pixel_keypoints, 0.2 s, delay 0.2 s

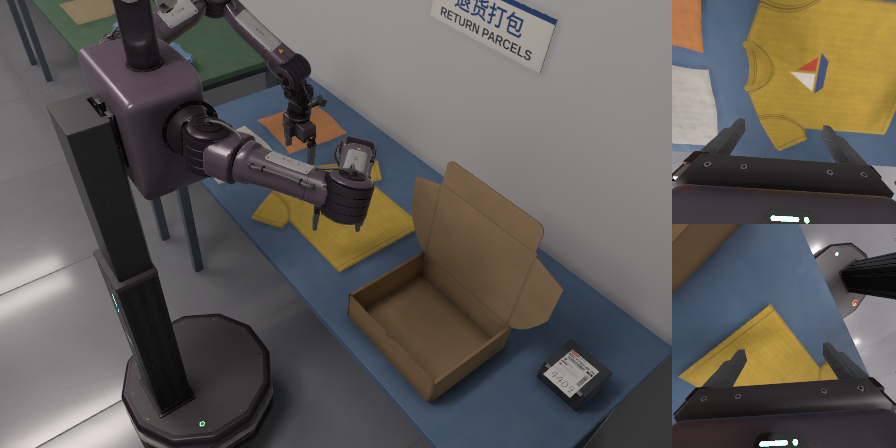R 1 6 1556, -16 62 77, -98 -3 -18, 110. L -112 -222 1725, -4 71 70, 60 58 -55, 110. Base. Camera 2042, 4 -71 -70

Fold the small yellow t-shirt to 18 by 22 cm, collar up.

R507459505523496509481514495 L463342500
